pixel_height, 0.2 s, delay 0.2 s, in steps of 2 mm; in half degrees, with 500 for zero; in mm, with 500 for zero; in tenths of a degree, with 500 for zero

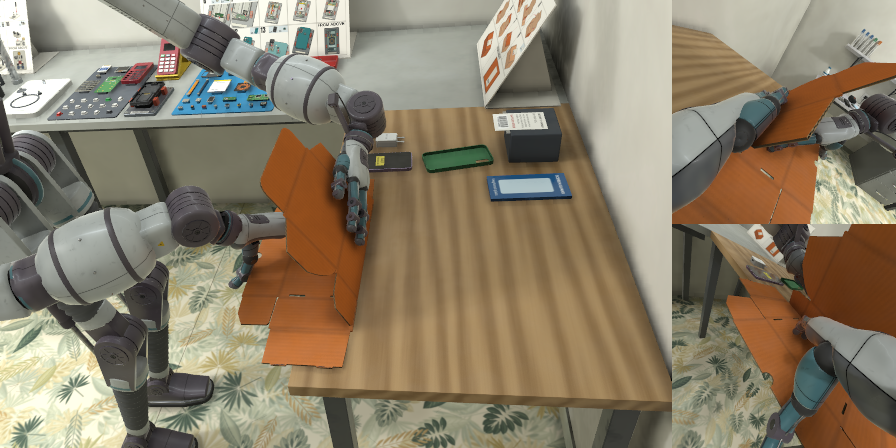R -198 798 886, 13 99 5, 88 -14 46, 119, tips 21 -45 129, 30 159 131, 6 162 130. L -125 725 966, -77 48 -42, -50 -6 86, 37, tips 75 -127 92, 37 -178 119, 6 -190 126. Base. Camera 1531, -7 62 78, 99 11 0

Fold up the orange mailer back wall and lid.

R282268360497500508500t499502502i499499501m501476511 L301210399502504491499t498499500i500499500m500500499 B500500500
